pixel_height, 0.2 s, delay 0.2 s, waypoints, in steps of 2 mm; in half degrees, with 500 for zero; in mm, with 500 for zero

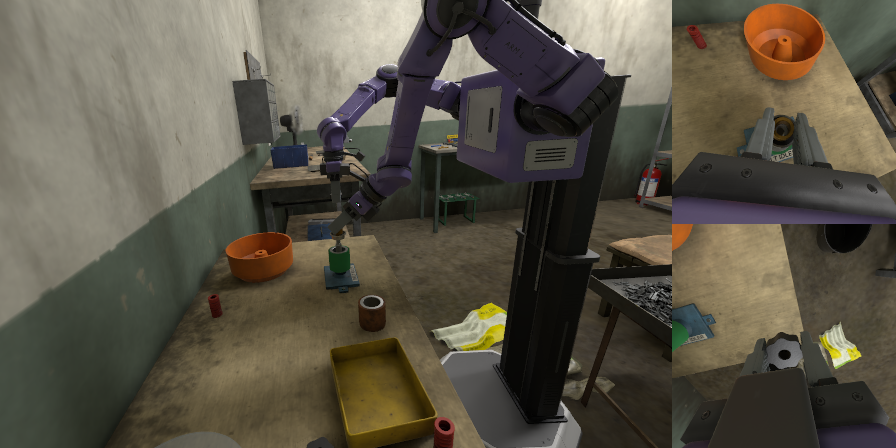R -18 282 1034, 0 100 0, 0 0 100, 42. L -18 291 783, -68 69 25, 35 0 94, 26. Camera 1246, -2 34 94, 100 7 0

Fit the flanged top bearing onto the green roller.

R335196482500500500490 L336235463500500500490
